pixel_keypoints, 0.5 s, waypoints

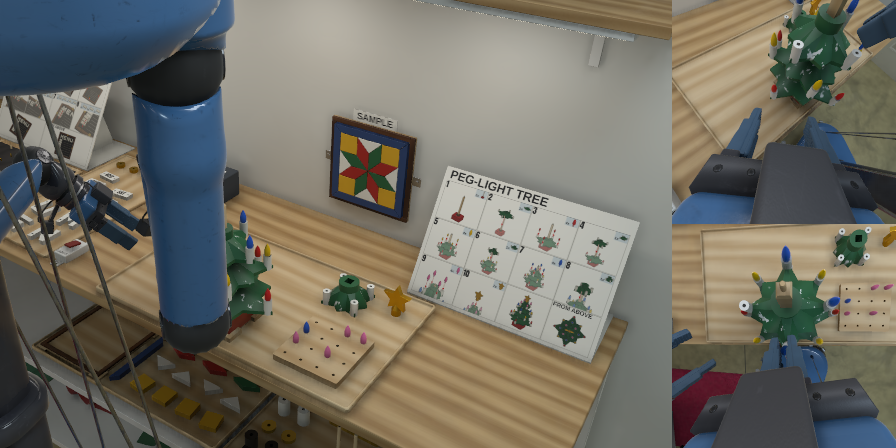R -262 20 1376, 12 58 80, 92 23 -30, 12. L -415 17 1464, 68 56 47, 15 52 -84, 62. Base. Camera 989, 4 -85 -52

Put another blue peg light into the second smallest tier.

R344463503358518501367522504 L245460500 B500500500
